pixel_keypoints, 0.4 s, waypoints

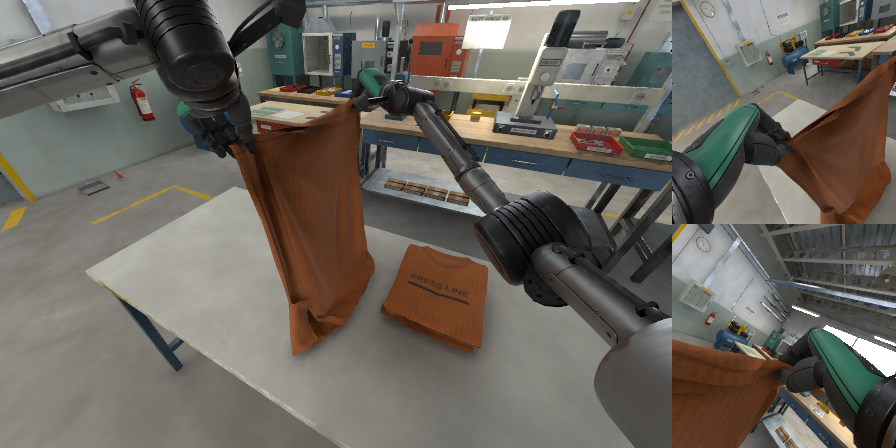R 51 -325 689, -33 7 94, -23 -97 -1, 0, tips 16 39 124, 22 52 126, 3 48 125, -13 47 121, -27 49 109. L -138 -128 411, 14 47 87, 63 64 -45, 0, tips 14 -43 124, 22 -51 126, 3 -48 126, -12 -47 121, -28 -49 110. Base. Head -11 36. Camera 713, -1 -81 -59

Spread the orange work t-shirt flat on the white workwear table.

R534275498515322498513311498t506543473i496472485m502487492r500500500l500501500 L358268500408384500402375500t507457472i496527486m503514491r500500500 B517591498
